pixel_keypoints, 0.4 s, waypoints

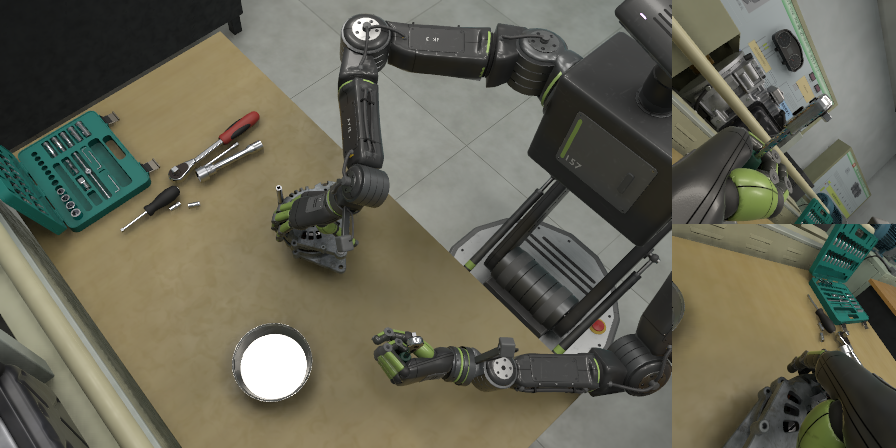R -46 32 1259, 5 50 87, -98 -14 13, 96, tips 15 -35 107, 21 112 120, 4 117 119, -12 126 110, -28 117 93. L 67 172 1052, -73 -67 13, 60 -55 58, 0, tips 21 -65 106, 21 -43 63, 5 -40 64, -10 -38 59, -22 -37 56. Camera 1968, -1 -47 -88

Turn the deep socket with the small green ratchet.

R468475502505529500447516502t501503502i500499500m499498500r500498501l501500500 L594731500543649500536661500t504483485i498505499m500500500r500498498l500498497
